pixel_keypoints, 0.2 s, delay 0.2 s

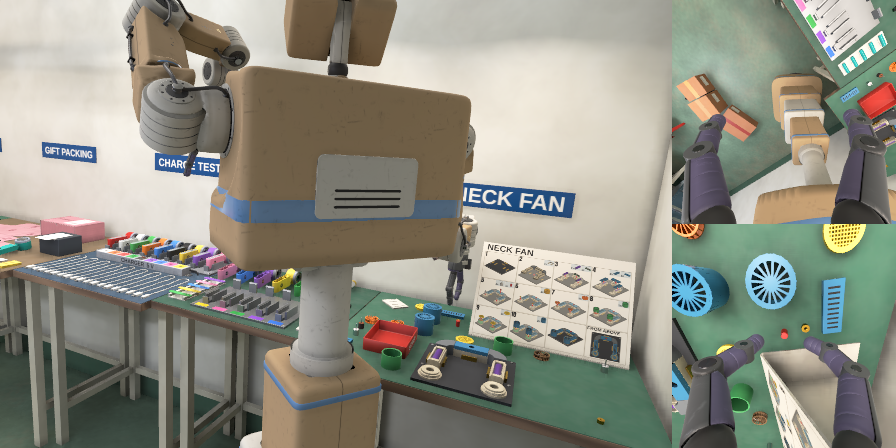R 372 233 1442, -7 98 18, 54 -12 83, 43, tips 0 -30 146, 0 30 147. L -292 -130 1131, -7 98 18, 88 -3 47, 126, tips 0 75 146, 0 -74 147. Base. Camera 558, 7 -98 -18

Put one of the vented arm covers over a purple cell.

R620554501612611504618606498t500500500i500500500 L383347502411422501352419501 B485418567
